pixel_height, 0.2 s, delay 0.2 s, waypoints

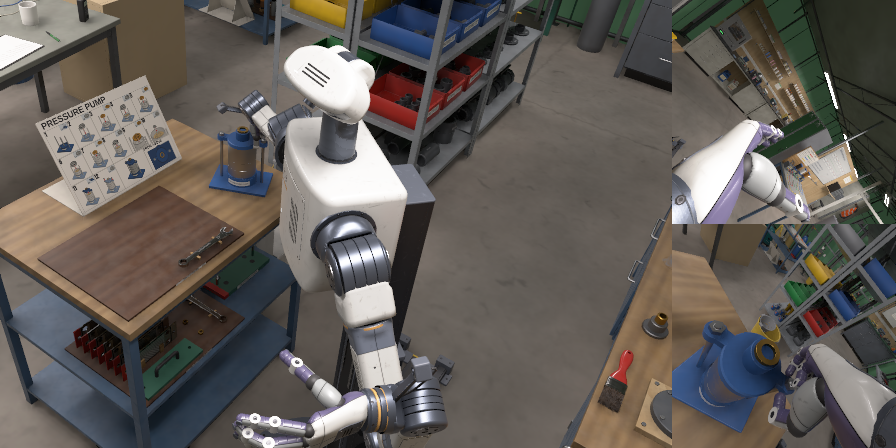R -118 1151 1769, 9 100 -1, 13 -1 99, 15, tips 20 28 106, 16 72 109, 6 44 74, -10 41 66, -21 39 59. L -13 731 531, -90 -15 40, 41 -3 91, 96, tips 15 12 123, 21 -106 124, 4 -106 125, -13 -107 122, -28 -104 102. Base. Camera 1324, 7 63 77, 99 -11 0

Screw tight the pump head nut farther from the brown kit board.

R265145171500500500497t498500500i501492497m500500499r500500499l499500500 L268389592500500500500 B500500500
